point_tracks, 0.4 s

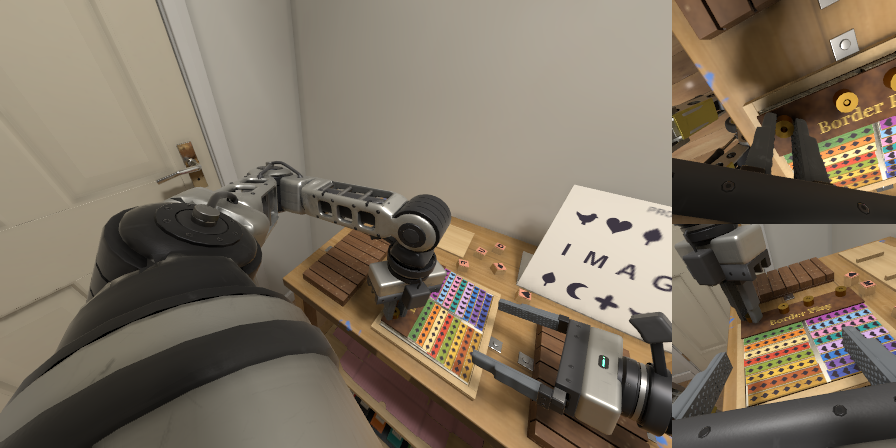R 251 168 352, -65 -15 74, 72 -43 55, 110. L 112 163 423, 0 79 61, 97 -14 18, 17. Base. Head 57 38. Camera 434, 0 -79 -62
0: (615.9, 381.4, 0.262)
1: (479.5, 361.8, 0.316)
2: (507.1, 304.1, 0.387)
10: (406.8, 266.9, 0.349)
11: (403.3, 307.6, 0.426)
12: (385.1, 311.7, 0.419)
base: (0.000, 0.000, 0.000)
head: (0.995, 0.663)

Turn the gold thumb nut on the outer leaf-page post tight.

0: (615.5, 381.2, 0.263)
1: (479.4, 361.7, 0.316)
2: (507.0, 304.1, 0.387)
10: (406.9, 267.2, 0.349)
11: (402.1, 314.5, 0.415)
12: (386.7, 305.0, 0.430)
